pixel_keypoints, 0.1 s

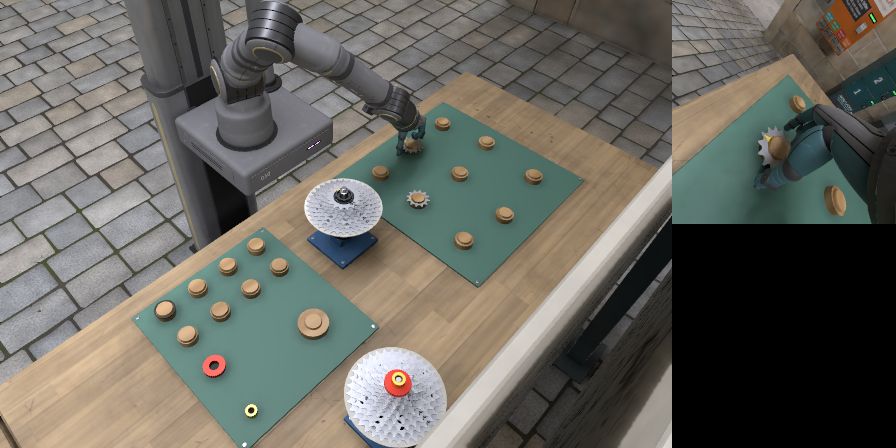R 187 -203 1310, 0 64 77, 71 -54 45, 51, tips 13 -4 104, 13 82 105, 5 37 63. Base. Camera 892, 1 -64 -77

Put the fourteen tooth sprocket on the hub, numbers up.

R579322502563390500583369503t500500500i500500500m500499501 B500500500
